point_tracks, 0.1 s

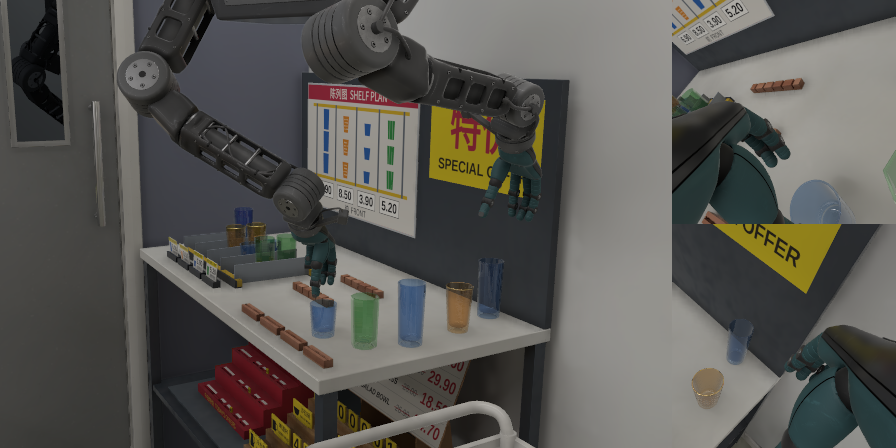R 293 -22 1342, -25 94 23, 65 -1 76, 96, tips 15 -12 123, 21 106 124, 4 106 125, -13 107 122. L -29 118 1474, -1 98 21, -24 20 -95, 68, tips 15 -5 125, 23 -88 125, 7 -88 125, -10 -40 66. Base. Camera 519, 1 -98 -20
0: (520.3, 145.7, 1.315)
1: (483.1, 210.3, 1.298)
2: (514.8, 210.6, 1.386)
3: (0.015, -0.012, 0.123)
4: (0.021, 0.106, 0.124)
5: (0.004, 0.106, 0.125)
6: (-0.013, 0.107, 0.122)
10: (320.9, 223.1, 1.449)
11: (314.5, 289.4, 1.432)
12: (325.9, 277.0, 1.516)
13: (0.015, -0.005, 0.125)
14: (0.023, -0.088, 0.125)
15: (0.007, -0.088, 0.125)
16: (-0.010, -0.040, 0.066)
base: (0.000, 0.000, 0.000)

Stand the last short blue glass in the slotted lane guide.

0: (520.2, 145.7, 1.315)
1: (482.9, 210.2, 1.298)
2: (514.6, 210.6, 1.386)
10: (323.4, 228.9, 1.440)
11: (316.6, 295.6, 1.423)
12: (328.6, 282.9, 1.507)
15: (0.006, -0.089, 0.125)
